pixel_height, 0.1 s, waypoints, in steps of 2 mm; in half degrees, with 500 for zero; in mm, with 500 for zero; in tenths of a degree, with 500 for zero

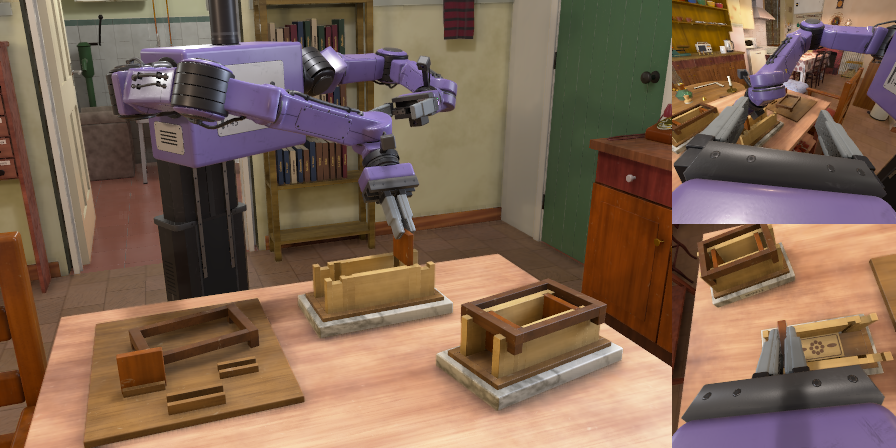R 110 361 1031, 23 71 -66, -94 0 -33, 10. L 118 199 1310, -59 7 -81, -79 16 59, 94. Base. Camera 1311, -1 32 95, 100 3 0

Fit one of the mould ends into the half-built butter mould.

R403231472500500500491 L393113556 B500500499
